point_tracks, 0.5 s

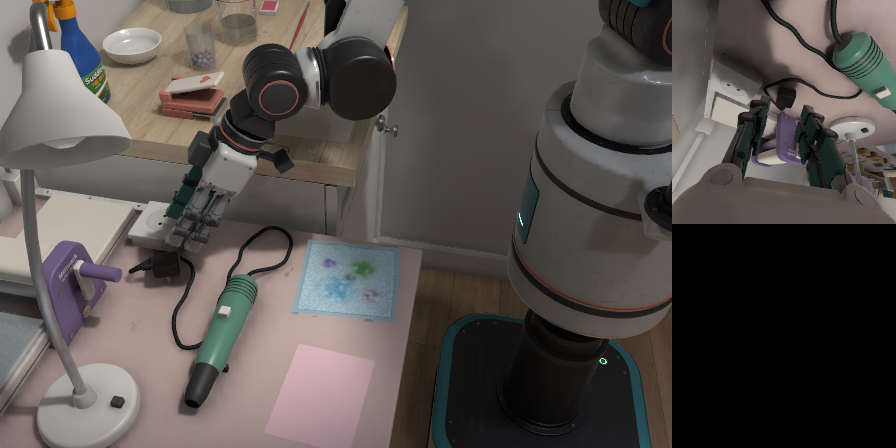R -211 -2 914, -54 68 50, 19 67 -72, 46. Camera 724, 0 -74 -68
0: (224.2, 159.8, 0.854)
1: (185.5, 206.4, 0.938)
2: (186.4, 237.4, 0.890)

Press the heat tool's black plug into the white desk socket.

0: (206.1, 186.7, 0.879)
1: (169.8, 230.5, 0.961)
2: (170.2, 261.7, 0.914)
